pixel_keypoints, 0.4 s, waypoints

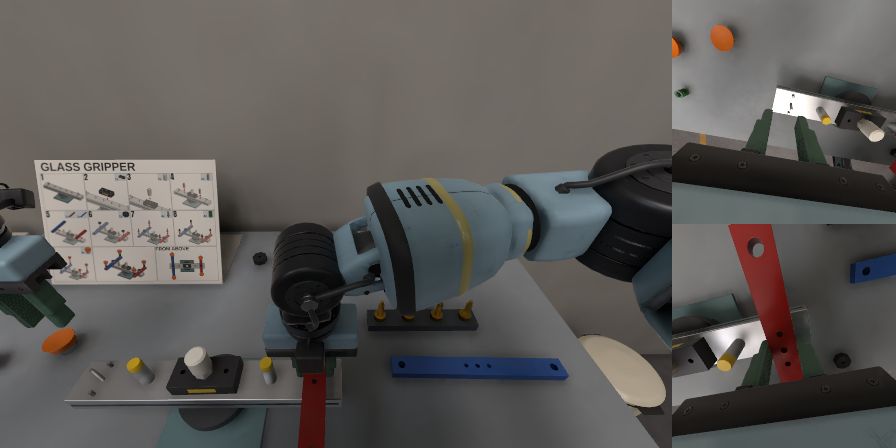R -30 209 402, -1 79 61, 100 0 1, 32. L -384 122 362, 1 80 60, 100 -1 0, 31. Base. Camera 535, 0 -79 -61

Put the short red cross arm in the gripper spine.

R475646518472715515485715514 L143535500 B500500500
